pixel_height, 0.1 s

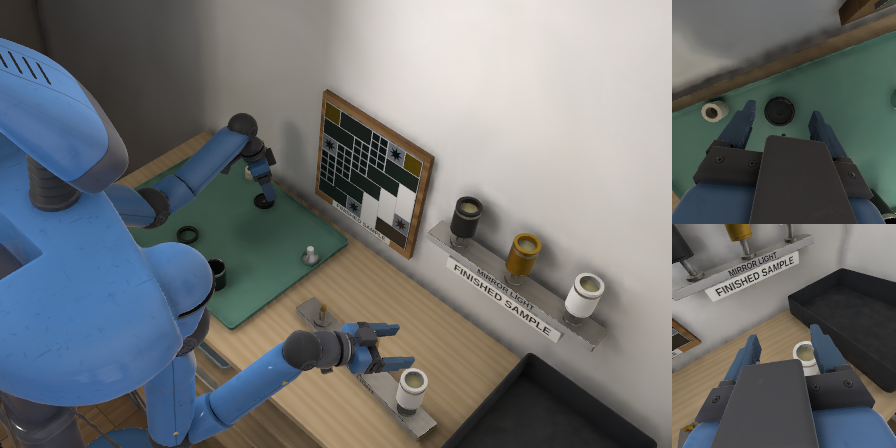R 232 1341 919, 90 32 30, 32 0 -95, 72. L -74 1502 1536, 28 96 8, 29 0 -96, 77. Base. Camera 1573, 5 73 68, 100 -8 0

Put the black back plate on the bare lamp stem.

R398345232 L266184070500500500500 B500500500
